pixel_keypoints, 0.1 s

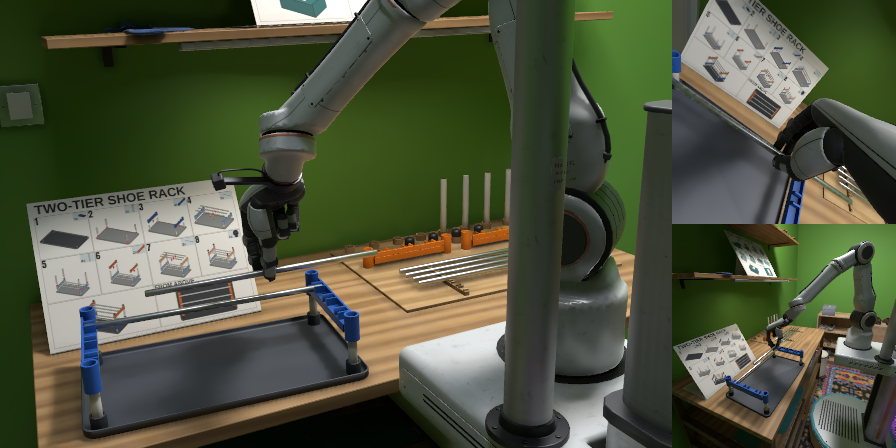R -124 78 1256, 7 95 32, -37 -27 89, 6, tips 22 54 177, 33 81 178, 9 81 177, -15 60 80, -31 59 72. Base. Camera 602, -4 -96 -29

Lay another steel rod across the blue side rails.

R398484469406582478403576474t502525491i499488496m499489495r500500500l501500500 B500500500
